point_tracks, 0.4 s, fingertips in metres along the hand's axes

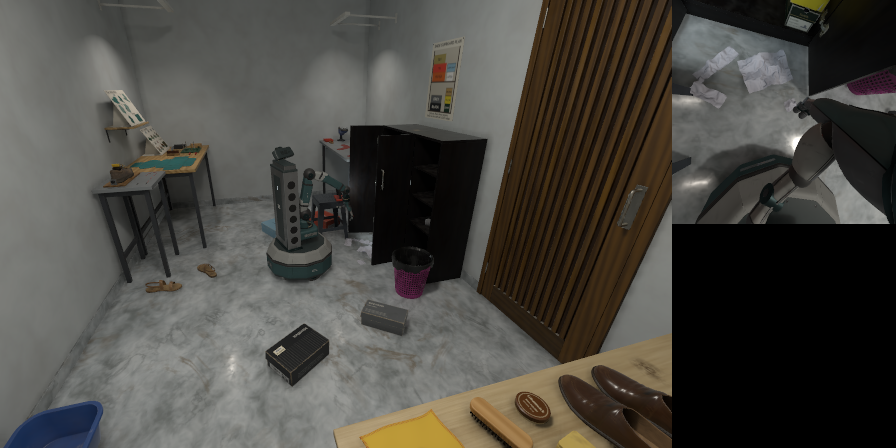R 62 -89 2733, -55 64 53, 75 66 -3, 96, tips 15 -36 107, 21 129 108, 4 130 109. Base. Camera 1460, 0 -91 -41
0: (349.7, 204.0, 2.669)
1: (337.1, 208.8, 2.734)
2: (346.9, 217.4, 2.731)
3 thumb: (0.015, -0.036, 0.107)
4 index: (0.021, 0.129, 0.108)
5 middle: (0.004, 0.130, 0.109)
base: (0.000, 0.000, 0.000)

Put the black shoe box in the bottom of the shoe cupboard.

0: (347.4, 203.1, 2.721)
1: (333.6, 209.0, 2.723)
2: (343.1, 216.7, 2.764)
5 middle: (0.004, 0.129, 0.109)
